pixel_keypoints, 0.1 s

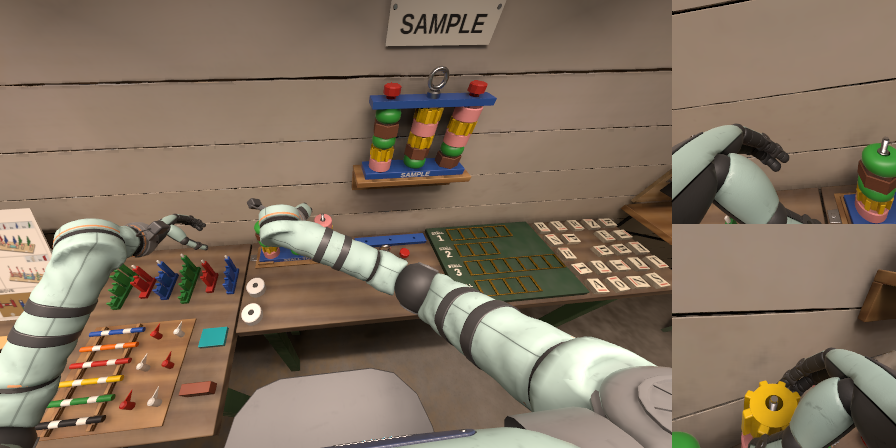R -119 -13 630, -41 25 88, 69 -54 48, 45, tips 13 8 105, 18 68 105, 4 61 105. L -327 28 544, 51 36 78, 45 66 -60, 60, tips 13 -3 105, 18 -76 106, 4 -76 105. Base. Head -6 46. Camera 633, 0 -67 -74

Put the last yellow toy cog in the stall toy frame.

R470478523451505525465491514t501523497i500486498m500492498 L308487500367536496364499504t500500500i500500500 B500500500
